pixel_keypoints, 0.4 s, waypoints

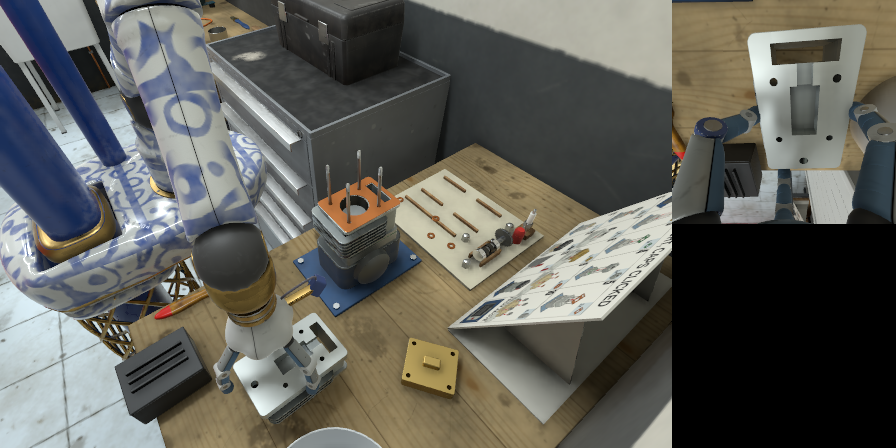R -95 200 552, 4 68 74, 7 73 -68, 106, tips 0 -34 148, 56 50 144, -65 37 147. Base. Camera 622, -4 -68 -73

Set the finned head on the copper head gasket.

R406497282433541324426654315t500533485i469463500m500500500 B500500500
